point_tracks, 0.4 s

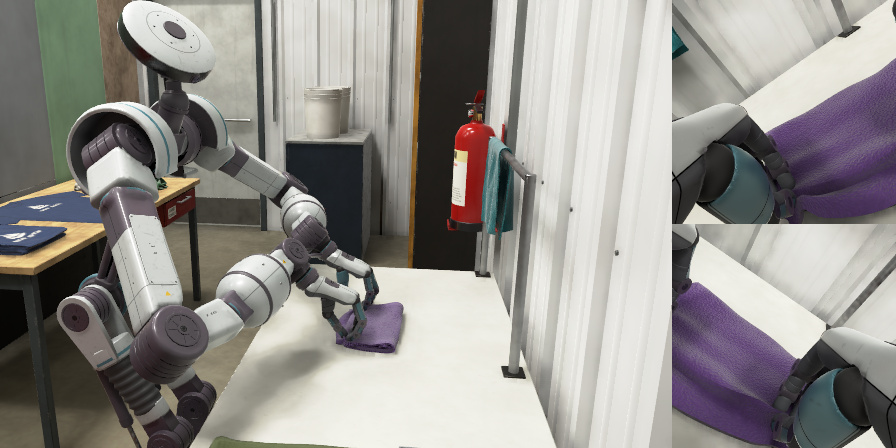R 26 282 1556, 14 96 24, 98 -11 -16, 0, tips 24 53 149, 30 73 153, 6 71 152. L 67 232 1742, 15 96 24, -98 11 17, 0, tips 24 -53 149, 30 -72 153, 6 -71 152. Base. Camera 1502, 0 -97 -26
0: (338.3, 288.7, 1.527)
1: (341.1, 332.3, 1.557)
2: (348.7, 331.7, 1.554)
3: (0.024, 0.053, 0.149)
4: (0.030, 0.073, 0.153)
5: (0.006, 0.071, 0.152)
10: (352.3, 264.1, 1.714)
11: (354.9, 303.4, 1.744)
12: (361.7, 302.8, 1.741)
13: (0.024, -0.053, 0.149)
14: (0.030, -0.072, 0.153)
15: (0.006, -0.071, 0.152)
base: (0.000, 0.000, 0.000)

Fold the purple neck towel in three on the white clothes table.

0: (343.6, 288.0, 1.525)
1: (343.5, 331.6, 1.556)
2: (351.2, 331.5, 1.553)
3: (0.025, 0.072, 0.141)
4: (0.029, 0.055, 0.147)
5: (0.006, 0.066, 0.151)
10: (358.0, 263.7, 1.711)
11: (357.3, 303.0, 1.743)
12: (364.2, 302.9, 1.740)
13: (0.025, -0.071, 0.141)
14: (0.029, -0.055, 0.147)
15: (0.006, -0.064, 0.150)
